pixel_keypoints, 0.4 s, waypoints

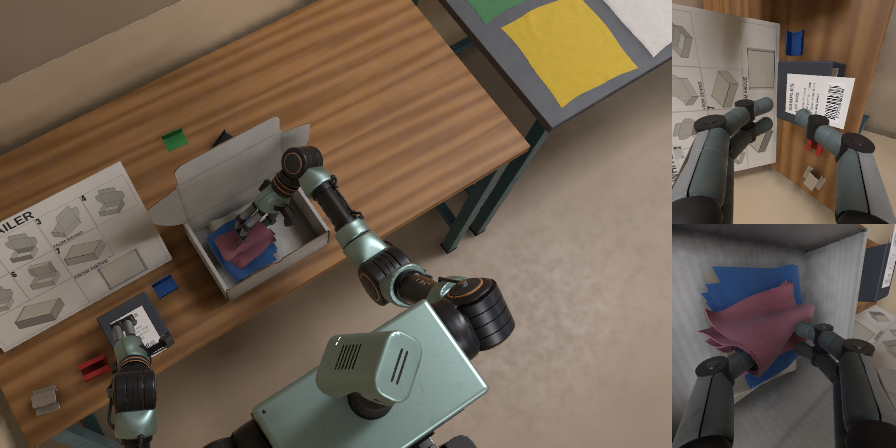R -205 20 1719, -56 67 49, -59 9 -80, 20, tips 0 -19 146, 12 19 146, -12 18 147. L -416 225 1501, -27 -29 92, 37 85 38, 22, tips 0 21 145, 12 -19 147, -12 -19 146. Base. Camera 2476, 6 -37 -93

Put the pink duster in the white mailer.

R441458503418510500410512506t500508500i500494500m500492500 L298702500303676501291648499t500500500i500500500m500500500 B500500500
